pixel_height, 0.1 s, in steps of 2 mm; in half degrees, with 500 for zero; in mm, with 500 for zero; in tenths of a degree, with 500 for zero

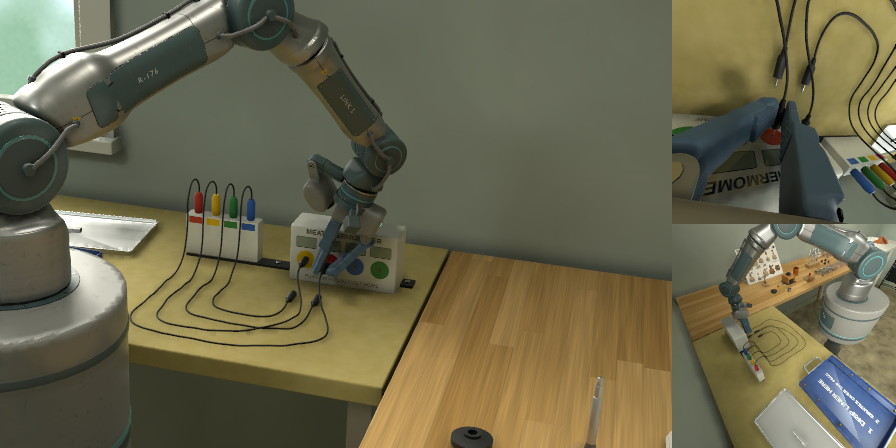R 8 726 1730, -35 93 10, -90 -36 24, 9. Base. Camera 1636, 2 35 94, 100 -4 0

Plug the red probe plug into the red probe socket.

R323265455500500500491 B500500500
